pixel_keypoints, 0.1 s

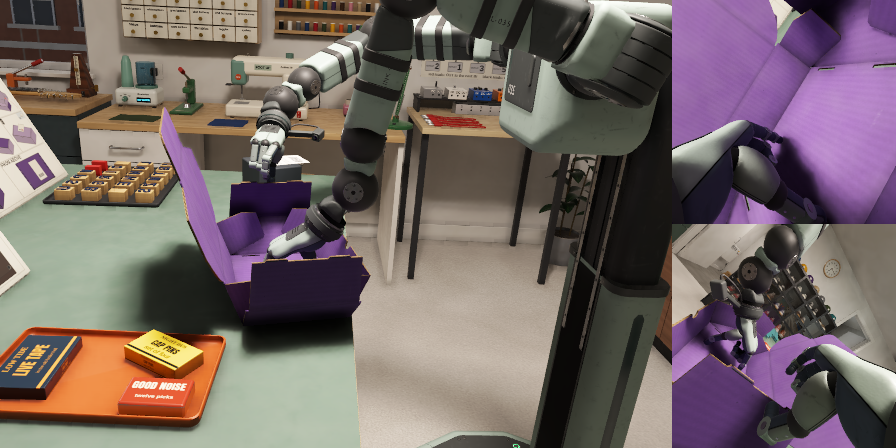R -123 -72 1024, -13 99 -9, -3 -10 -99, 26, tips 13 13 91, 13 66 91, 5 37 62, -8 34 56. L -79 100 933, -6 93 36, 100 6 3, 62, tips 13 13 102, 13 -86 104, 5 -37 63, -8 -34 56. Base. Camera 442, 5 -93 -36

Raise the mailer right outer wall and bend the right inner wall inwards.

R442348454435451464432450468t502501500i500499501m500500501r500501500 L455499507473601506433598507t503493501i503512502m500500500r500500500 B500500500
